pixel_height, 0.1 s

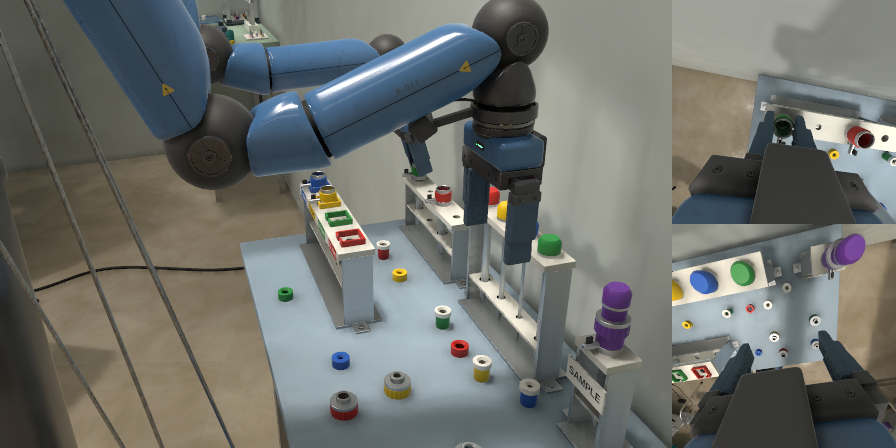R 169 336 672, 0 100 0, 24 0 -97, 94. L 144 440 1183, 29 96 7, 25 0 -97, 29. Base. Camera 584, -2 43 90, 100 4 0

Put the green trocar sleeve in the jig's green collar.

R494231248 L420148175500500500471 B500500500
